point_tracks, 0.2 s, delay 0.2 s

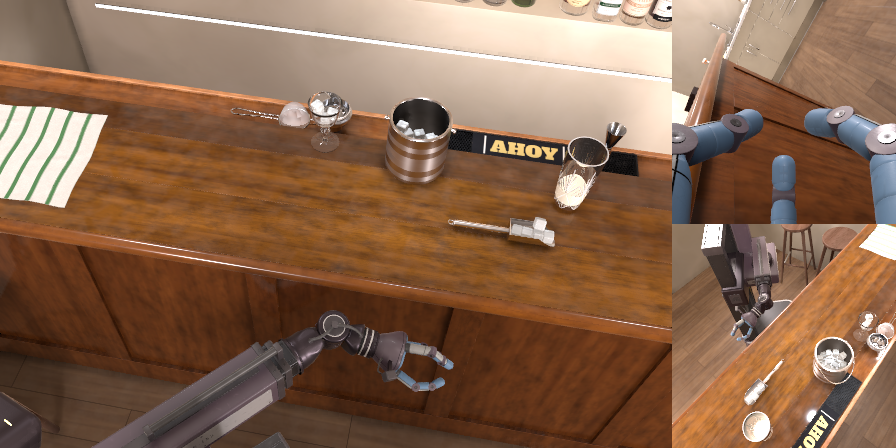R 222 303 1497, 94 34 5, -23 54 81, 35, tips 0 -25 146, 22 12 146, -22 12 146. Camera 2383, 1 -60 -80
0: (387.1, 349.1, 1.492)
1: (445.5, 363.0, 1.475)
2: (436.3, 372.7, 1.519)
3: (0.000, -0.025, 0.146)
4: (0.022, 0.012, 0.146)
5: (-0.022, 0.012, 0.146)

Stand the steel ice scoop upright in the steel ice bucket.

0: (388.6, 338.3, 1.453)
1: (448.6, 352.5, 1.436)
2: (439.0, 362.9, 1.481)
3: (0.000, -0.026, 0.147)
4: (0.022, 0.013, 0.147)
5: (-0.022, 0.013, 0.147)
